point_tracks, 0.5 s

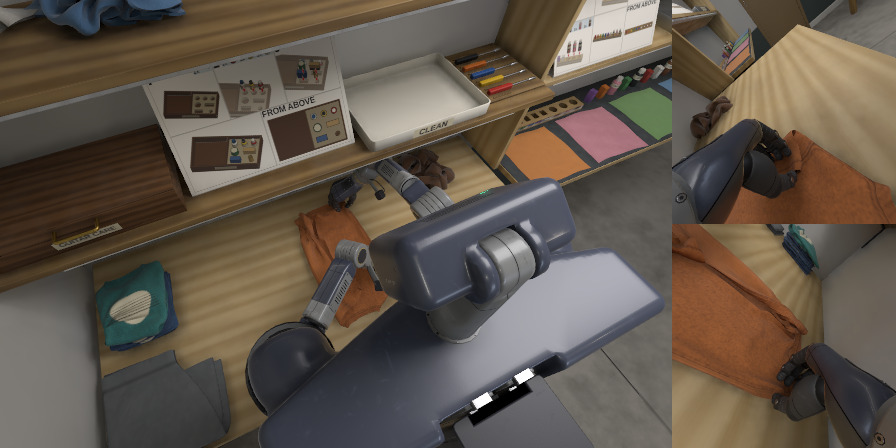R 25 -63 1294, -3 46 89, -95 27 -17, 18, tips 15 30 124, 21 63 125, 4 63 125, -13 63 122, -28 65 110. L 149 155 1138, 1 55 84, -88 41 -25, 23, tips 15 -28 125, 21 -64 126, 4 -67 125, -12 -67 122, -28 -68 109. Base. Camera 1063, -1 -55 -84
0: (343.6, 187.5, 1.188)
1: (346.8, 204.2, 1.298)
2: (337.0, 207.0, 1.291)
3: (0.015, 0.030, 0.124)
4: (0.021, 0.063, 0.125)
5: (0.004, 0.063, 0.125)
6: (-0.013, 0.063, 0.122)
7: (-0.028, 0.065, 0.110)
10: (386.2, 254.0, 1.038)
11: (376.4, 275.0, 1.132)
12: (387.8, 269.0, 1.143)
13: (0.015, -0.028, 0.125)
14: (0.021, -0.064, 0.126)
15: (0.004, -0.067, 0.125)
16: (-0.012, -0.067, 0.122)
17: (-0.028, -0.068, 0.109)
base: (0.000, 0.000, 0.000)

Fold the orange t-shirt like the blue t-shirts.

0: (342.1, 188.3, 1.188)
1: (343.6, 205.5, 1.297)
2: (338.0, 207.1, 1.294)
3: (0.015, 0.038, 0.124)
4: (0.021, 0.053, 0.126)
5: (0.004, 0.053, 0.126)
6: (-0.013, 0.051, 0.122)
7: (-0.028, 0.053, 0.109)
10: (388.2, 253.0, 1.040)
11: (380.9, 272.7, 1.137)
12: (387.1, 269.4, 1.143)
13: (0.015, -0.037, 0.125)
14: (0.021, -0.052, 0.125)
15: (0.004, -0.057, 0.125)
16: (-0.012, -0.057, 0.122)
17: (-0.028, -0.058, 0.109)
